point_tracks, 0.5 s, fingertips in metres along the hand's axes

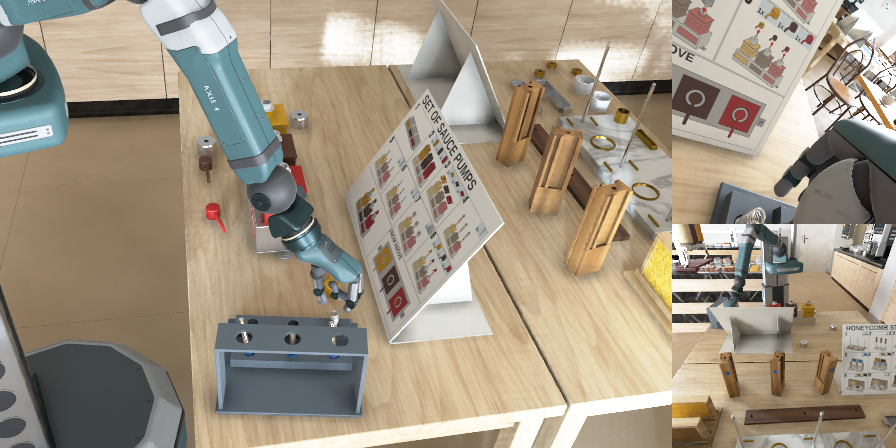R -1 130 1156, -7 77 64, 92 29 -25, 16, tips 15 25 125, 15 69 126, 7 44 74. Base. Camera 1723, 7 -77 -64
0: (339.7, 247.2, 1.079)
1: (324.6, 296.9, 1.160)
2: (344.6, 303.8, 1.151)
3 thumb: (0.015, 0.025, 0.125)
4 index: (0.015, 0.069, 0.126)
5 middle: (0.007, 0.044, 0.074)
base: (0.000, 0.000, 0.000)

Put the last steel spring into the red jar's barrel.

0: (337.9, 259.9, 1.098)
1: (323.2, 307.9, 1.180)
2: (343.1, 314.8, 1.171)
